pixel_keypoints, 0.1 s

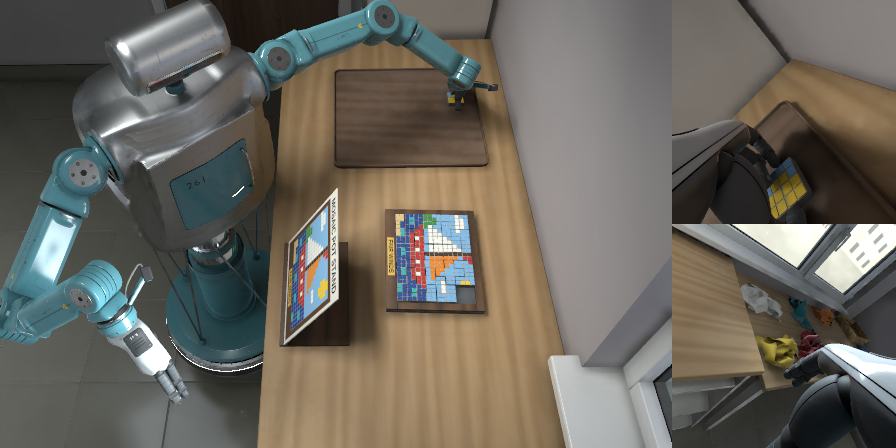R -315 271 1124, 2 58 82, 65 62 -45, 96, tips 15 -12 123, 21 106 124, 4 106 125. L 359 -372 1837, 1 58 82, 0 82 -58, 32, tips 16 -15 108, 16 -79 109, 7 -44 74. Base. Camera 1299, -2 -58 -82

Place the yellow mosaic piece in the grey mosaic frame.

R311678500 L624268500619321501617306499t501495498i501505499m500500499 B500500500
